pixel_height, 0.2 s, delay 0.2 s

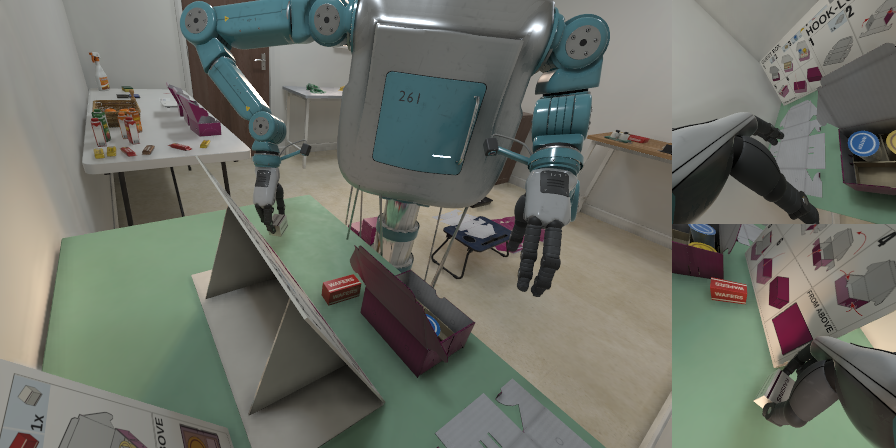R -108 401 663, 21 95 21, -24 26 -93, 27, tips 15 18 124, 15 74 126, 6 45 65. L 302 253 363, 3 99 -10, 33 8 94, 96, tips 15 12 123, 21 -106 124, 4 -106 125. Base. Camera 465, 5 51 86, 99 -10 0

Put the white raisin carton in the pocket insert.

R309227081501466490485t501507499i500494499m500500500 L520261213
